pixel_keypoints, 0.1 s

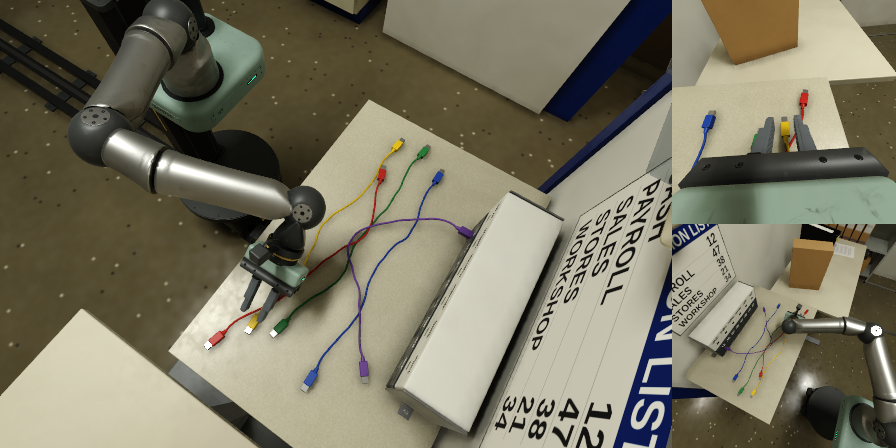R -154 163 717, -44 86 27, -85 -49 18, 27. Base. Camera 1569, 3 -39 -92

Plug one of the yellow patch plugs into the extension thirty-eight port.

R441556523426641522409624520 B500500500
